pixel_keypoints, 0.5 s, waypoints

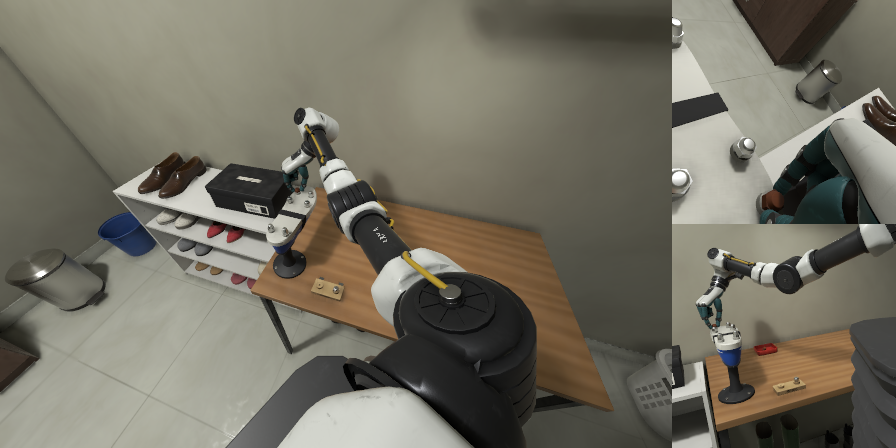R -138 -125 785, -1 69 72, -98 13 -15, 7, tips 16 30 125, 16 60 125, 7 45 63, -10 43 56, -22 42 51. Base. Head -47 45. Camera 687, 1 -70 -72

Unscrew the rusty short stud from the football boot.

R456399501466445501455446499t498495500i499507500m500499508r500499506l501498505 B500500500 E500500
